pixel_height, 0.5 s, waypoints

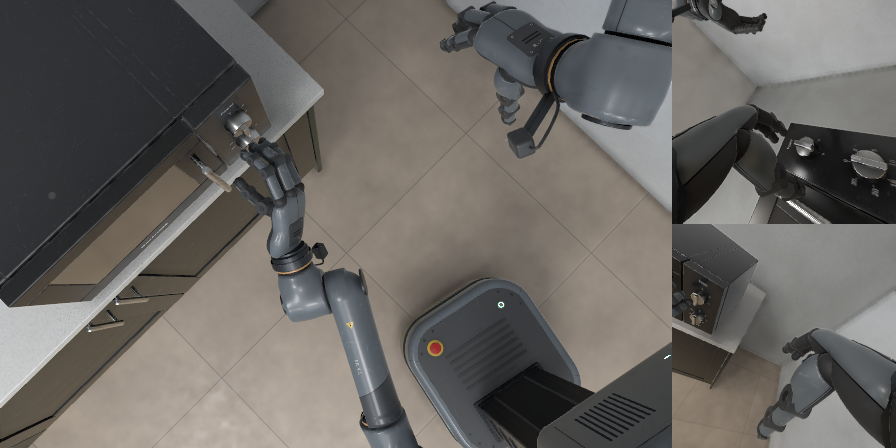R 178 671 251, 0 100 0, -54 0 84, 96, tips 17 -13 122, 29 106 124, 6 107 125, -18 107 121. L -131 838 171, -70 4 71, -45 75 -49, 70, tips 17 -3 124, 27 -90 125, 6 -90 125, -16 -90 121. Camera 978, 0 99 10, 100 0 0

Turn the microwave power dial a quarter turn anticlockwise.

R481076307 L259144136498499507500t500500500i500500500m500499500r500500500
